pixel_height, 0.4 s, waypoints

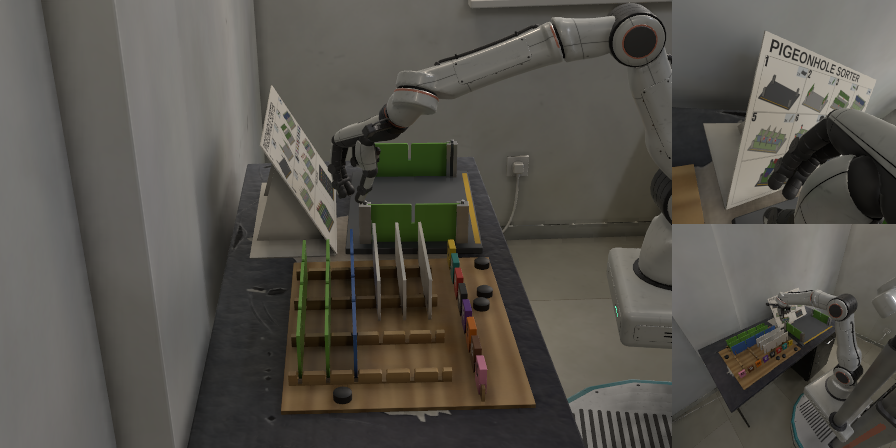R 11 788 1797, -8 100 5, -69 -9 72, 19, tips 21 46 177, 33 87 179, 9 87 178, -14 57 94, -30 55 85. Base. Camera 941, -1 43 90, 100 3 0

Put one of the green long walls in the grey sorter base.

R332218158500463499500t500500500i500501500m500500500r500501500l500500500 B500500500
